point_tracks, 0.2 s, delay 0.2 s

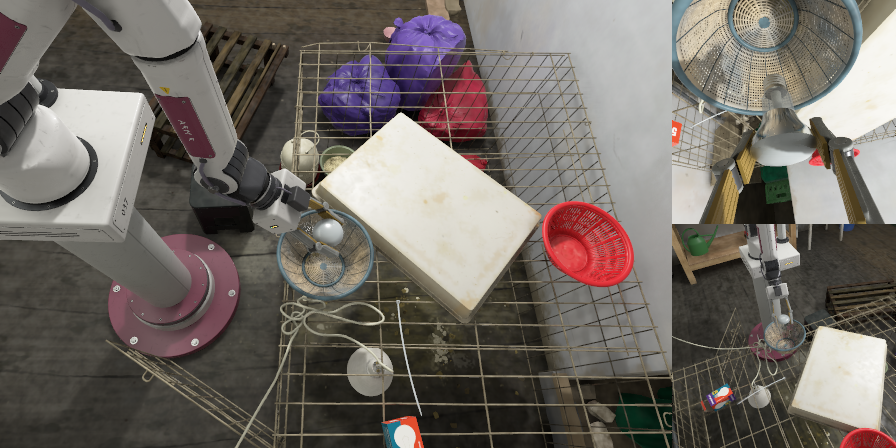R -9 24 775, 61 42 67, 14 -89 43, 60. Camera 1510, 8 -43 -90
0: (290.3, 208.3, 0.695)
1: (327.7, 252.5, 0.758)
2: (333.5, 217.3, 0.792)

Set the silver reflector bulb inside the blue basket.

0: (290.4, 213.2, 0.710)
1: (327.1, 255.5, 0.774)
2: (332.6, 222.1, 0.807)
